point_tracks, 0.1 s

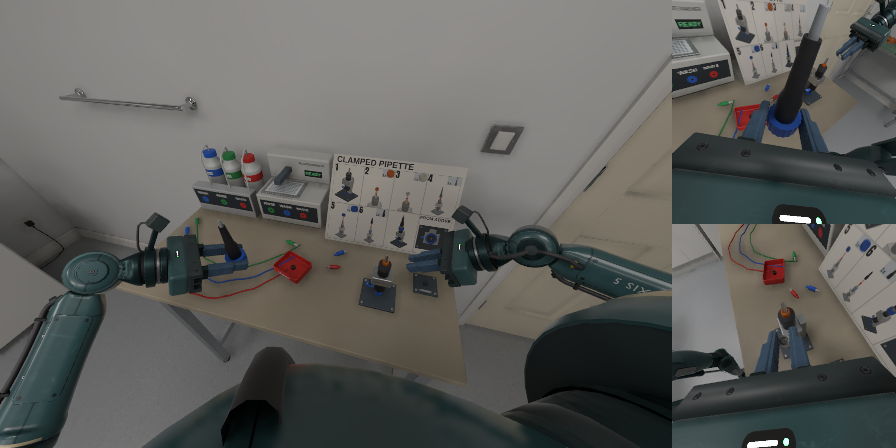R 176 89 506, -69 26 68, 41 -62 66, 15. L -206 70 476, 79 -3 61, 51 59 -63, 40. Base. Camera 600, 0 -74 -68
0: (471.6, 253.4, 0.425)
1: (411.6, 268.1, 0.494)
2: (414.4, 256.6, 0.517)
10: (167.2, 263.8, 0.402)
11: (241.3, 265.9, 0.457)
12: (234.6, 246.5, 0.495)
base: (0.000, 0.000, 0.000)

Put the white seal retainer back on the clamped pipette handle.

0: (471.2, 242.4, 0.417)
1: (410.4, 257.9, 0.488)
2: (412.9, 248.4, 0.508)
10: (167.1, 263.9, 0.402)
11: (238.9, 259.3, 0.469)
12: (236.6, 252.5, 0.482)
